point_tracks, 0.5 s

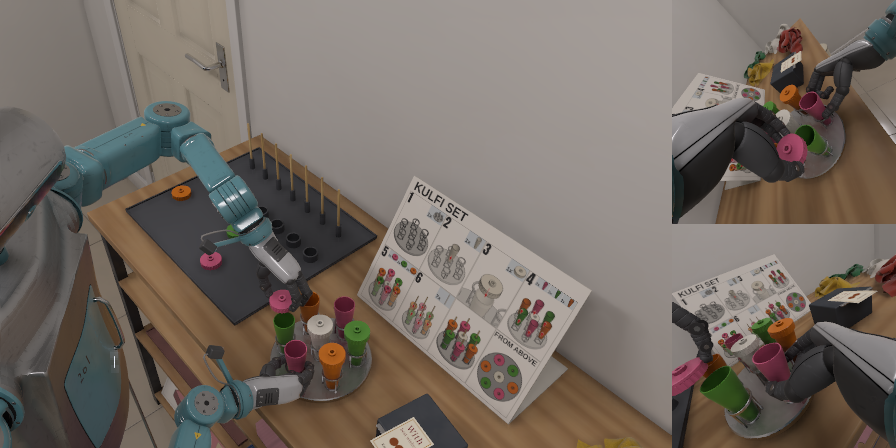R -77 264 1222, 23 -25 94, 96 18 -19, 18, tips 15 24 125, 15 70 125, 6 43 74. L -105 145 1253, -1 74 67, -86 -34 37, 42, tips 15 -17 124, 21 -74 125, 4 -74 125. Base. Camera 1083, 1 -74 -67
0: (273.9, 394.0, 1.109)
1: (284.6, 360.0, 1.226)
2: (303.8, 364.5, 1.218)
3: (0.015, 0.024, 0.125)
4: (0.015, 0.070, 0.125)
5: (0.006, 0.043, 0.074)
10: (277.9, 253.8, 1.172)
11: (267.9, 291.4, 1.264)
12: (294.6, 303.8, 1.241)
13: (0.015, -0.017, 0.124)
14: (0.021, -0.074, 0.125)
15: (0.004, -0.074, 0.125)
base: (0.000, 0.000, 0.000)

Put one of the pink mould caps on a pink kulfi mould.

0: (273.9, 394.7, 1.111)
1: (289.1, 361.6, 1.225)
2: (299.3, 364.0, 1.221)
3: (0.017, 0.047, 0.117)
4: (0.018, 0.047, 0.118)
5: (0.006, 0.043, 0.070)
10: (286.3, 269.6, 1.106)
11: (276.5, 317.7, 1.181)
12: (301.8, 312.6, 1.191)
13: (0.016, -0.030, 0.122)
14: (0.020, -0.065, 0.123)
15: (0.004, -0.071, 0.124)
